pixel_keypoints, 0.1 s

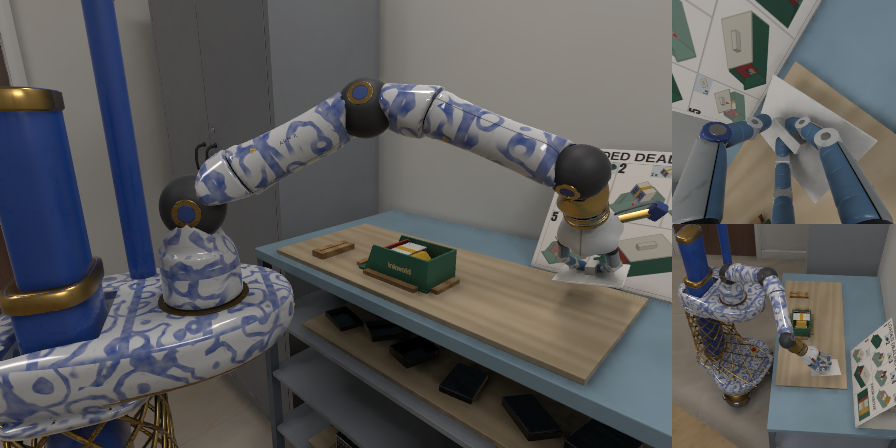R 457 67 712, 51 54 66, -49 82 -30, 21, tips 0 -25 146, 10 4 149, -17 8 150. Base. Camera 370, -2 -96 -28

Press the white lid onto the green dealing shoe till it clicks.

R747467492748519498746537501t500499501i491498496m508499497 B500500500
